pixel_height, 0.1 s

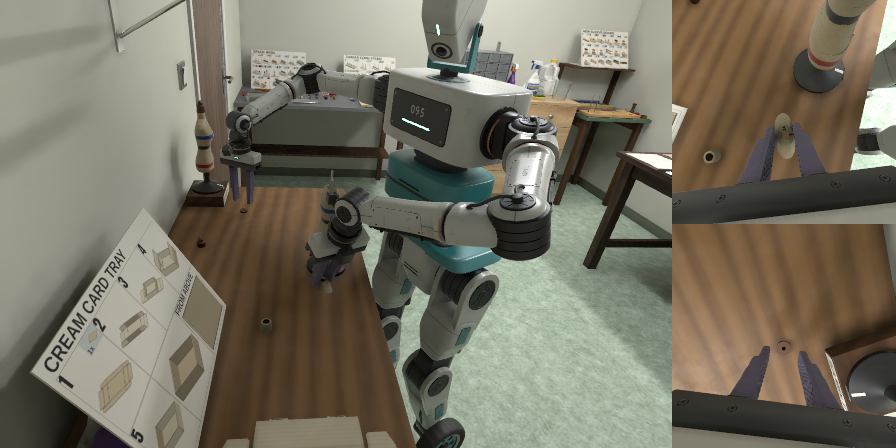R -274 617 1261, 1 100 0, -92 1 40, 45. L 6 592 801, -20 92 34, 86 0 51, 29. Base. Camera 667, 3 48 88, 100 -7 0

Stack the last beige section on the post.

L324256128500508499472 B500500500
